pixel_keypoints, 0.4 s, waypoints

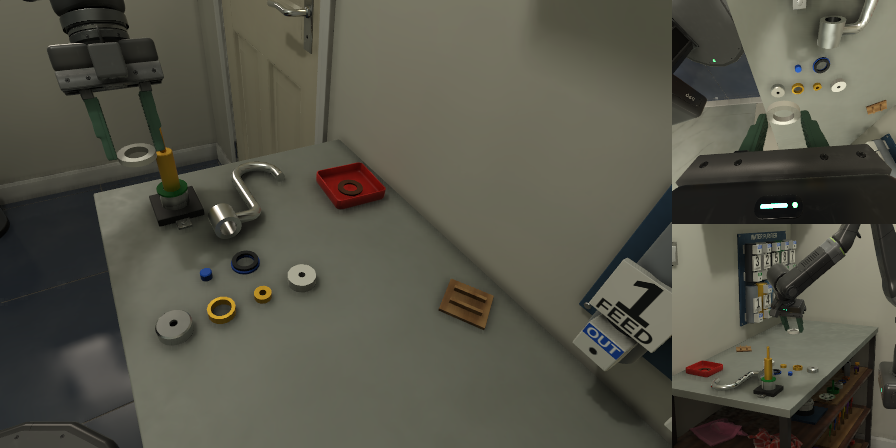R -257 -99 500, 19 95 25, 86 -28 42, 45. Base. Camera 481, 7 -75 -66

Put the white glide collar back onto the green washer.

R287192665291327661335317650 B500500500
